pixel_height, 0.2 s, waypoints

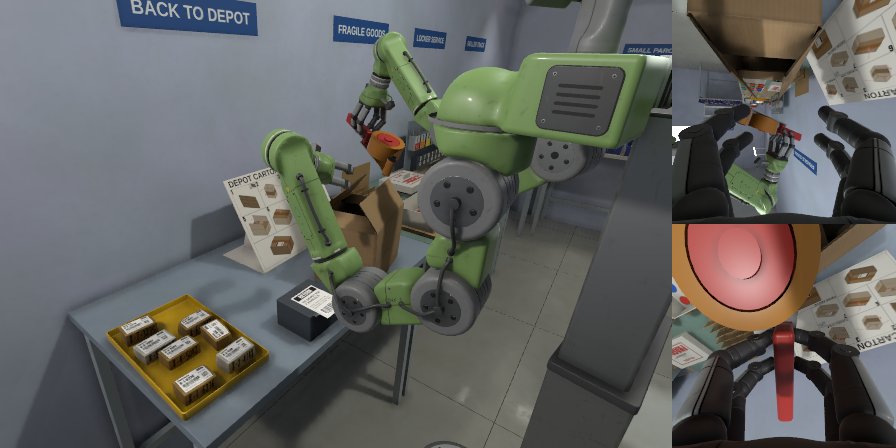R 99 223 1214, -20 95 24, -85 -5 -52, 15, tips 18 -15 147, 18 16 147, -18 16 146, -18 -15 146. L -10 277 897, 30 43 85, -94 -1 34, 76, tips 19 46 147, 18 -46 147, -18 -46 147, -18 46 147. Base. Camera 614, 1 41 91, 100 -3 0

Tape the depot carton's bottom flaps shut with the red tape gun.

R364130393500500499486t500530483i500458474m500461475r500539475 L327175337500500500499t500499500i500500500m500500500r500500500 B488486461
